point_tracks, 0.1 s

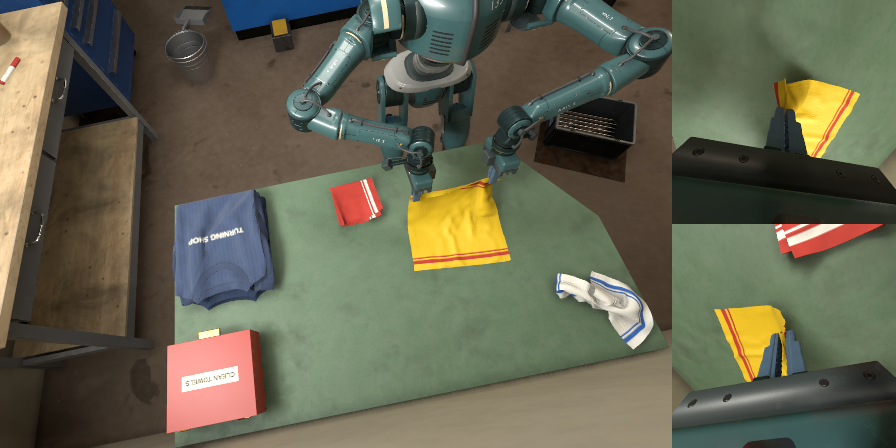R 235 -84 1016, 12 56 82, -14 -81 57, 8. L 462 -135 1016, 11 55 83, 15 81 -56, 2. Base. Camera 1843, -8 -38 -92
0: (417.6, 166.2, 0.918)
1: (415.7, 198.1, 1.008)
2: (413.1, 191.0, 1.024)
10: (502.7, 147.5, 0.917)
11: (492.5, 180.1, 1.010)
12: (489.5, 174.6, 1.022)
base: (0.000, 0.000, 0.000)

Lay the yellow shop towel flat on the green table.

0: (413.6, 163.1, 0.951)
1: (411.8, 193.4, 1.044)
2: (409.7, 187.4, 1.057)
10: (495.8, 145.1, 0.951)
11: (486.3, 176.4, 1.045)
12: (483.8, 171.6, 1.056)
